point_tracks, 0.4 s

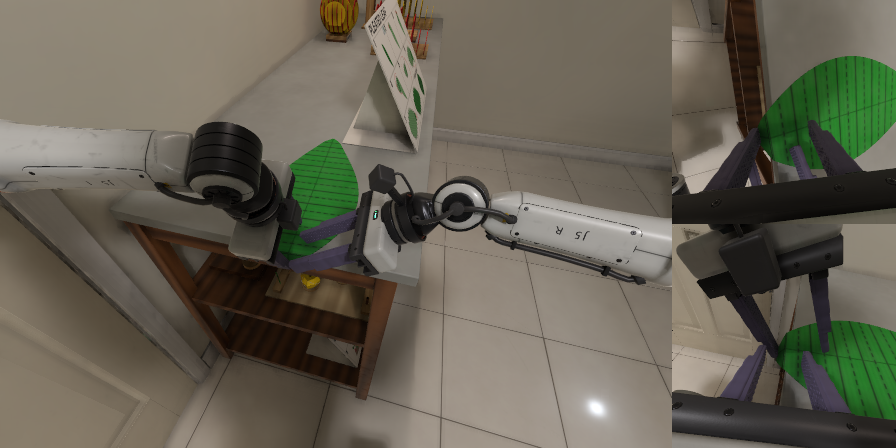R -54 45 499, -81 27 52, 19 -71 67, 53. L -83 31 521, 8 34 94, 18 -93 32, 72. Base. Head 10 46. Camera 405, 0 -70 -72
0: (363.9, 230.9, 0.436)
1: (297.0, 267.0, 0.474)
2: (308.6, 233.4, 0.523)
10: (268.5, 215.8, 0.409)
11: (293.9, 216.3, 0.536)
12: (282.2, 265.7, 0.506)
base: (0.000, 0.000, 0.000)
head: (0.170, 0.799)

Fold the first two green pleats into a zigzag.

0: (363.8, 232.6, 0.438)
1: (297.5, 269.0, 0.476)
2: (309.0, 235.6, 0.526)
10: (269.7, 220.8, 0.417)
11: (294.6, 220.0, 0.544)
12: (283.0, 268.9, 0.514)
